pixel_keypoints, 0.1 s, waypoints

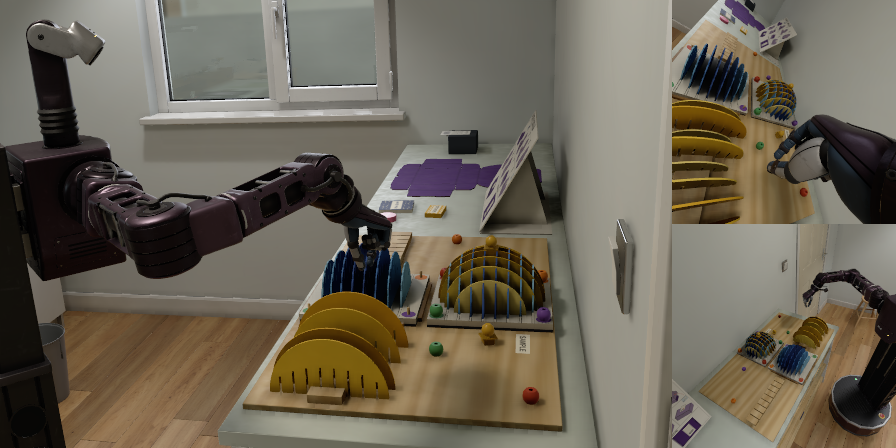R 52 63 1297, 10 95 31, 73 -28 62, 0, tips 17 31 105, 17 49 106, 5 33 54, -8 32 49, -18 32 46. Base. Camera 683, -6 -95 -30

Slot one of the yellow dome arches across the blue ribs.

R511497534513599531518592534t500500500i500500500m500500500r500500500l500500500 B500500500
